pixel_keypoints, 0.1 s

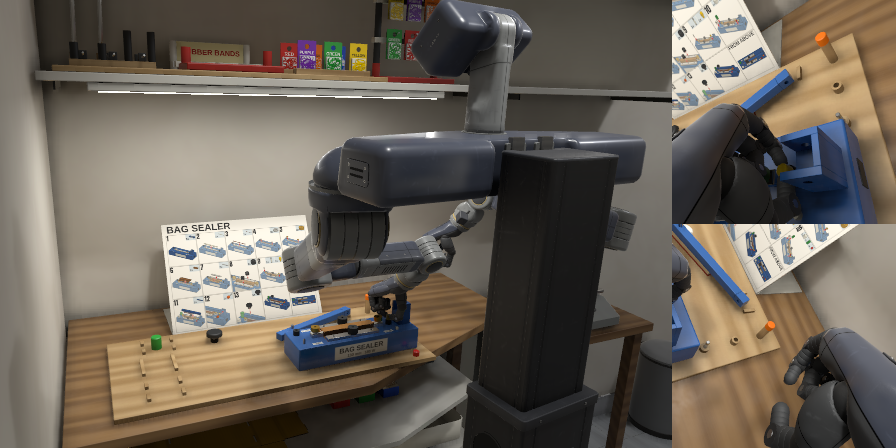R 264 118 1503, -4 97 25, -88 -15 44, 10, tips 17 30 107, 18 65 108, 7 44 74, -10 40 66, -22 39 60. L 129 242 1400, -4 96 27, 71 22 -67, 2, tips 17 -34 106, 19 -57 108, 7 -45 63, -10 -42 56, -22 -42 51. Base. Camera 657, 3 -97 -25

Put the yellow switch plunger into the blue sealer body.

R599499500602565499590562501t500499500i500500500m500500500r500500500l500500500 L553575500552643502548640498t501501500i500499500m500500500r500500500l500500500 B500500500
